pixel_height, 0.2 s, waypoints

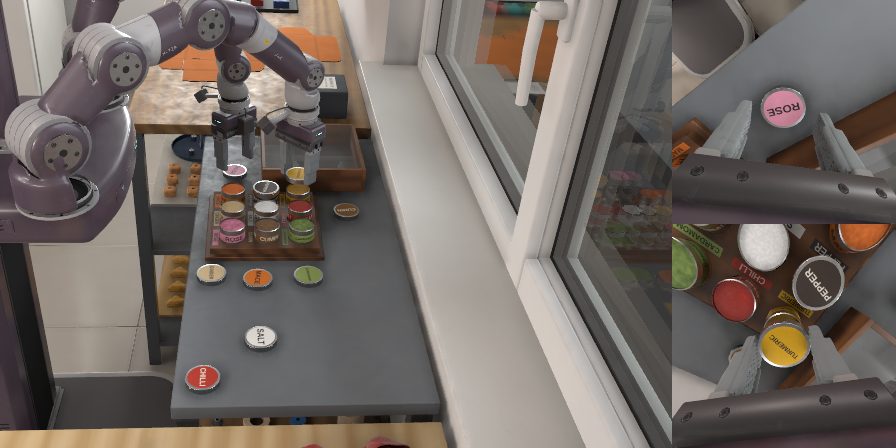R -29 799 1399, -1 100 0, -77 -1 64, 54. L -176 851 1540, 0 100 0, 63 0 77, 70. Base. Camera 893, 3 55 83, 100 -6 0

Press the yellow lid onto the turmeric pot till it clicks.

R298178078501500499490 L234157042500500500500 B500500500
